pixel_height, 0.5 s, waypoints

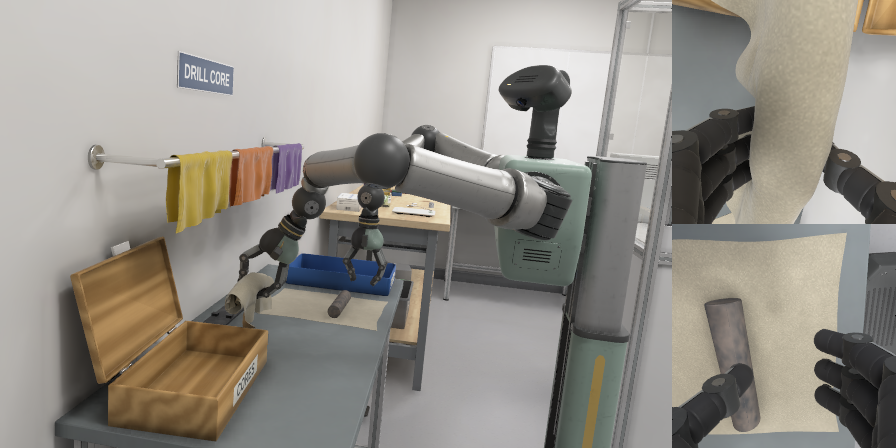R 113 438 1650, 0 100 0, 98 0 -21, 44, tips 0 -32 145, 23 30 147, 0 30 147, -23 30 146. L -163 388 1327, -49 87 4, -86 -50 7, 36, tips 0 29 145, 23 -21 147, 0 -24 148, -23 -27 148. Base. Camera 534, 1 17 98, 100 -7 0

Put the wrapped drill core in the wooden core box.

R363276096500500500501t500500500i500500500m500500500r500500500 L209303152500505501485t500464484i500519493m500522492r500524492 B500500500
